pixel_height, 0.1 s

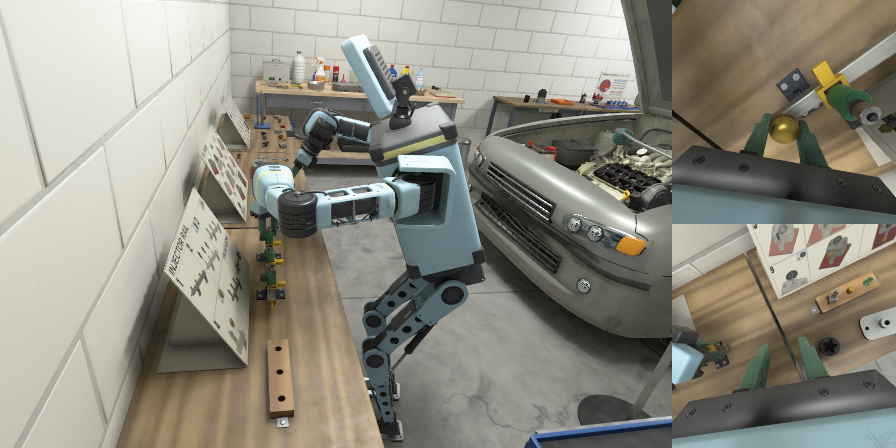R -120 532 1381, -50 87 3, 6 0 100, 40. L -168 658 1191, 0 100 1, -66 0 -75, 35. Base. Camera 729, 4 45 89, 100 -8 0

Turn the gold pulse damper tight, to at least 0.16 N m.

R289177196 L267233070500512500491
